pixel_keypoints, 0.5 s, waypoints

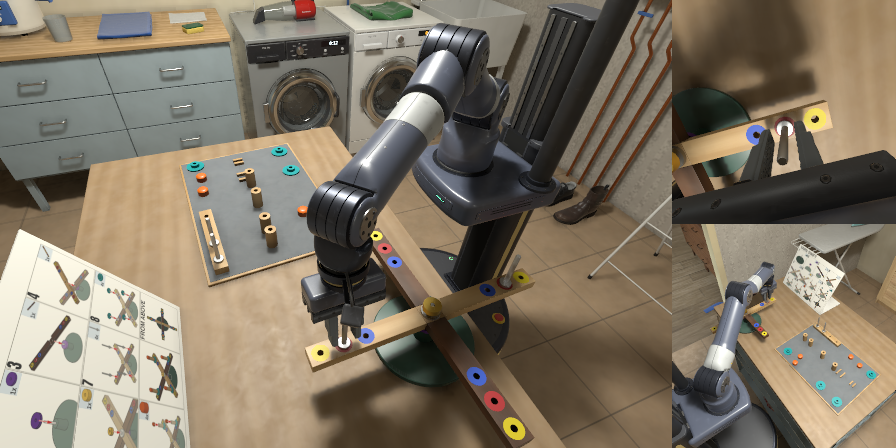R 13 169 583, 3 81 59, -92 25 -30, 27. Base. Camera 636, 2 -74 -67

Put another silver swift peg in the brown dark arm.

R502524426518613434489627435 B500500500
